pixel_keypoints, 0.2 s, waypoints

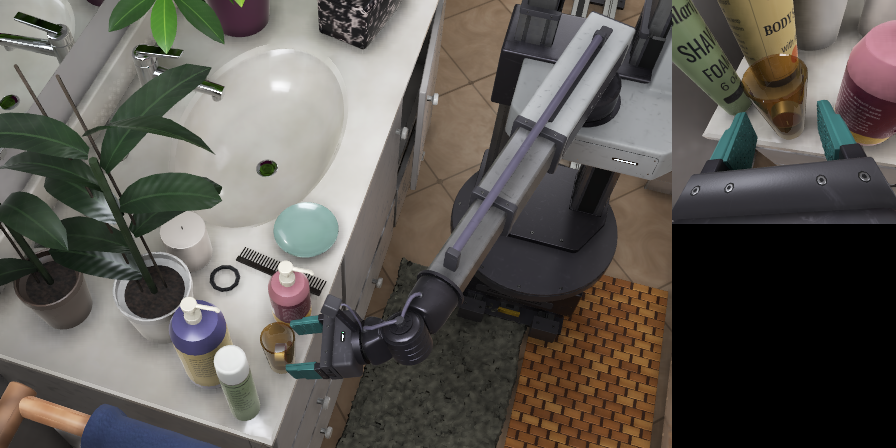R -60 202 1297, -93 15 34, 6 -84 53, 66. Base. Camera 1257, -2 -54 -84

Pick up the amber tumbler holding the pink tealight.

R512673501440720501446647501 B500500500
